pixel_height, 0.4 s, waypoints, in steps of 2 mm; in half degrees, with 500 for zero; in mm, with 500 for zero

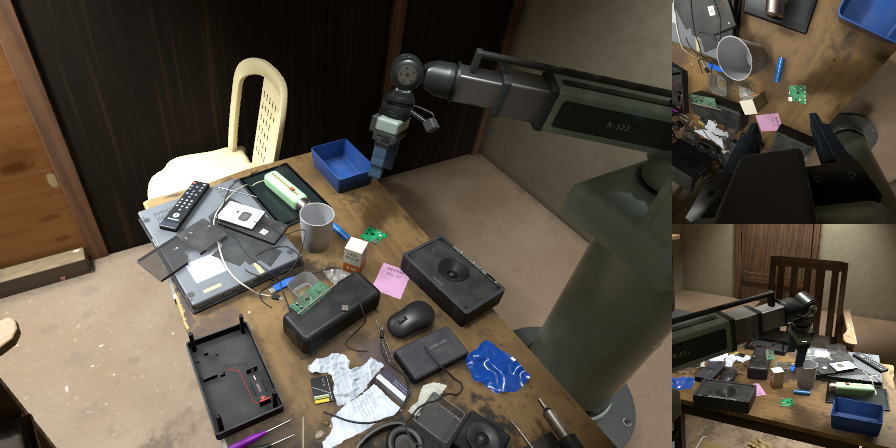R 138 657 908, -15 96 -24, 42 28 86, 70. Camera 1514, 3 68 73, 100 -5 0

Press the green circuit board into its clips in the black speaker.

R378186404504443522500
